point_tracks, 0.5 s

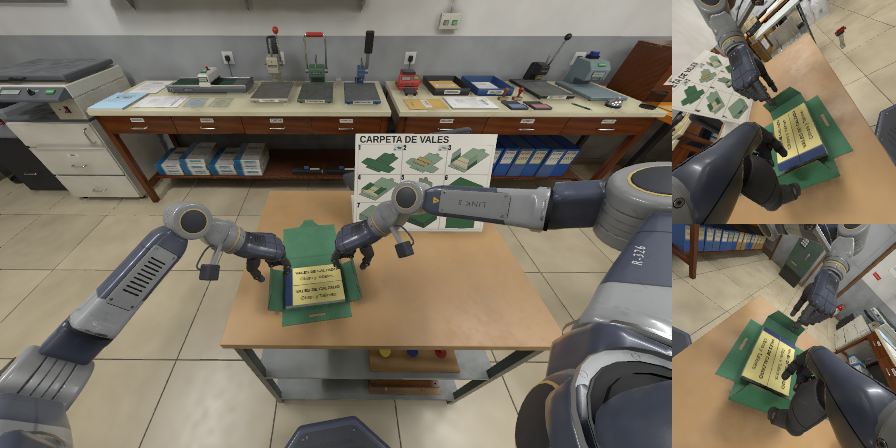R 37 104 618, -1 71 70, -100 -2 0, 28, tips 15 16 124, 15 76 125, 6 43 70, -10 41 60, -22 40 54. L -152 124 599, 1 71 71, -95 22 -21, 28, tips 15 -16 125, 16 -74 127, 6 -44 69, -10 -40 60, -22 -40 54. Base. Camera 585, 0 -71 -70
0: (352.4, 231.7, 0.534)
1: (359.1, 264.4, 0.618)
2: (340.0, 264.0, 0.619)
3: (0.015, 0.016, 0.124)
4: (0.015, 0.076, 0.125)
5: (0.006, 0.043, 0.070)
6: (-0.010, 0.041, 0.060)
7: (-0.022, 0.040, 0.054)
10: (262.3, 241.4, 0.515)
11: (263.1, 276.0, 0.595)
12: (282.8, 270.9, 0.604)
13: (0.015, -0.016, 0.125)
14: (0.016, -0.074, 0.127)
15: (0.006, -0.044, 0.069)
16: (-0.010, -0.040, 0.060)
17: (-0.022, -0.040, 0.054)
base: (0.000, 0.000, 0.000)

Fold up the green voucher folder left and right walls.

0: (375.2, 232.5, 0.546)
1: (369.5, 266.1, 0.636)
2: (338.5, 257.2, 0.620)
3: (0.015, -0.010, 0.123)
4: (0.015, 0.102, 0.125)
5: (0.006, 0.043, 0.074)
6: (-0.010, 0.040, 0.065)
7: (-0.021, 0.039, 0.059)
10: (238.9, 247.2, 0.516)
11: (252.6, 280.3, 0.606)
12: (283.8, 263.6, 0.606)
13: (0.015, 0.010, 0.124)
14: (0.015, -0.103, 0.125)
15: (0.006, -0.043, 0.074)
16: (-0.010, -0.040, 0.065)
17: (-0.021, -0.039, 0.059)
base: (0.000, 0.000, -0.001)
